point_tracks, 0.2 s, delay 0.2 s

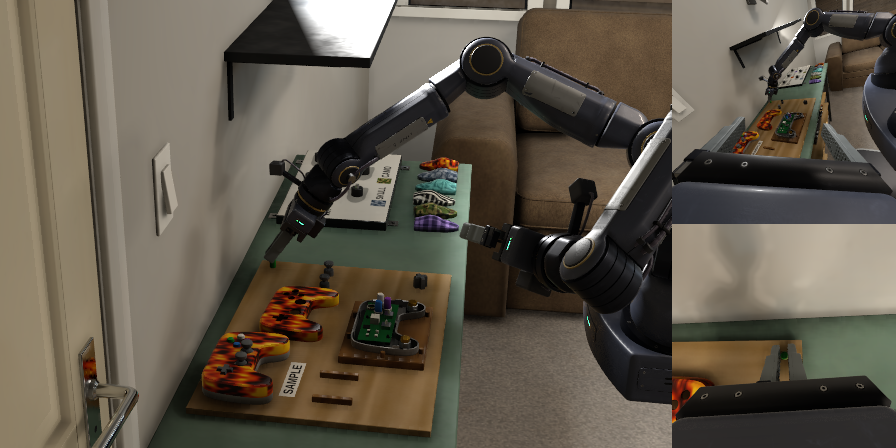R -119 54 2006, -57 74 37, 9 -39 92, 10. L 223 28 1387, -30 -12 95, 90 30 33, 110. Base. Camera 1700, 1 -92 -39
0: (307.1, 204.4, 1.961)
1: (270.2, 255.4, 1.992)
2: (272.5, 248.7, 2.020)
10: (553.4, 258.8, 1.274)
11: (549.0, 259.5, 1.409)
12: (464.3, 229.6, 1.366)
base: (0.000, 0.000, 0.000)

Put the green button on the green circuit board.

0: (308.0, 187.9, 1.947)
1: (271.2, 238.4, 1.982)
2: (272.7, 234.1, 2.000)
10: (553.2, 258.7, 1.274)
11: (548.8, 259.5, 1.409)
12: (464.1, 229.5, 1.366)
